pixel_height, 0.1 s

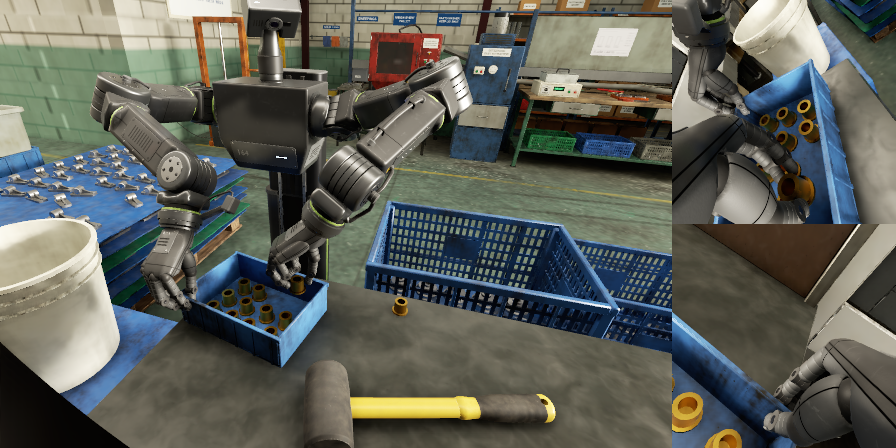R -228 372 414, 17 98 -6, -35 0 -94, 0, tips 12 32 105, 17 44 106, 3 44 104, -11 41 103, -23 41 92. L -55 349 448, 9 100 0, 100 -9 -1, 21, tips 13 -23 104, 20 -56 105, 5 -57 105, -8 -35 47, -18 -36 42. Camera 424, 1 48 88, 100 -3 0

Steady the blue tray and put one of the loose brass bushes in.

R186300052500500500500t501513496i500493497m500499500r501497499l500500500 L295297034500501501485t501490497i499504499m500505498r500500500l500500500
